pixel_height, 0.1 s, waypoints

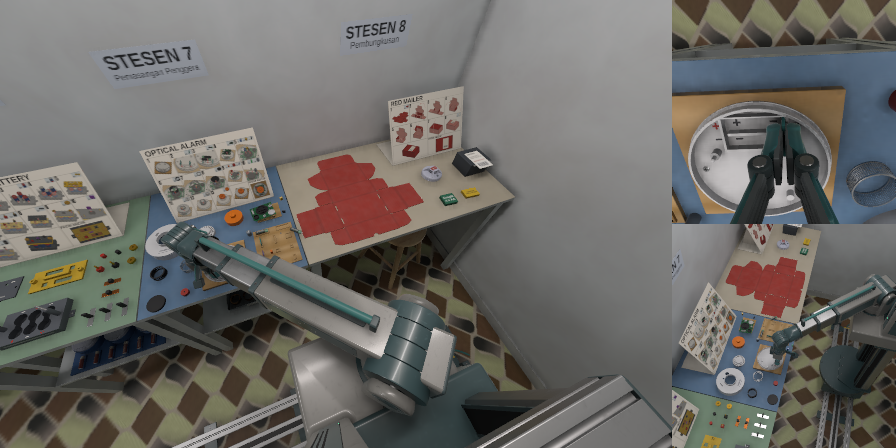R -427 790 361, 0 100 0, -94 0 -34, 1. Base. Camera 830, 0 81 59, 100 0 0

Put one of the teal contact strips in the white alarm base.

R214272039500501500510 B500499500
